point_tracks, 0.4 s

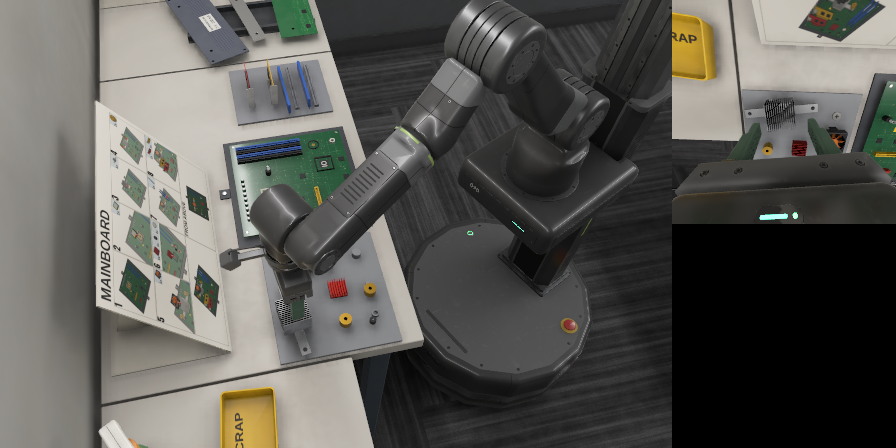R -77 119 1076, -1 58 82, -33 -77 54, 67. Base. Camera 1882, 1 -58 -82
0: (286.1, 255.4, 0.978)
1: (297.5, 314.7, 1.053)
2: (282.5, 272.2, 1.100)
base: (0.000, 0.000, 0.000)

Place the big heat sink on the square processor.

0: (286.7, 261.5, 0.982)
1: (298.2, 320.1, 1.057)
2: (282.9, 277.6, 1.103)
